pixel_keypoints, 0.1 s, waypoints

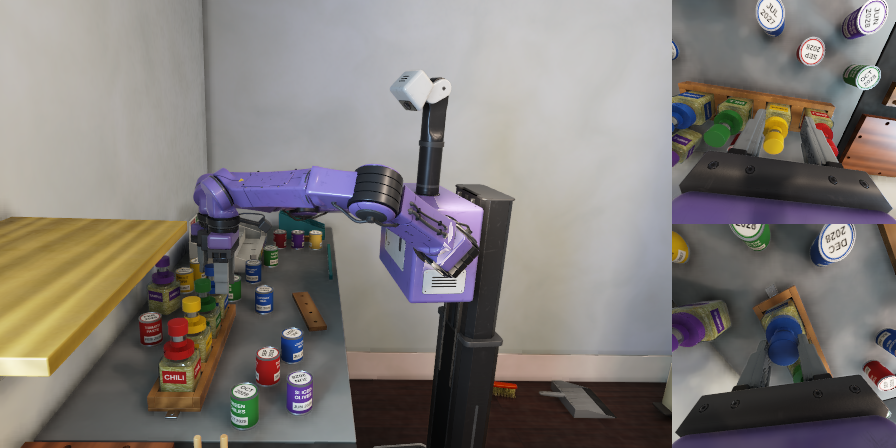R -332 118 1296, -5 97 26, 97 10 -22, 39. L -245 130 1066, -4 96 26, 1 26 -96, 50. Base. Camera 627, 4 -96 -26

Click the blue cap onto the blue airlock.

R374500499368562499384565501 L386510500384596503390580497 B500500500
